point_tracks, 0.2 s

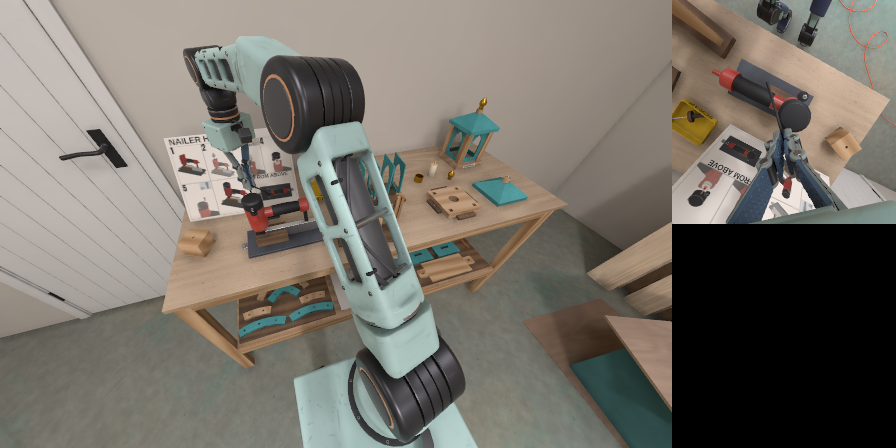R -255 -121 652, 0 69 72, -51 62 -59, 3. Base. Camera 618, 0 -69 -72
0: (233.8, 142.2, 0.565)
1: (250.3, 179.4, 0.659)
2: (244.4, 183.4, 0.645)
base: (0.000, 0.000, 0.000)

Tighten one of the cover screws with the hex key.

0: (234.1, 141.8, 0.566)
1: (248.6, 179.0, 0.660)
2: (246.5, 183.1, 0.646)
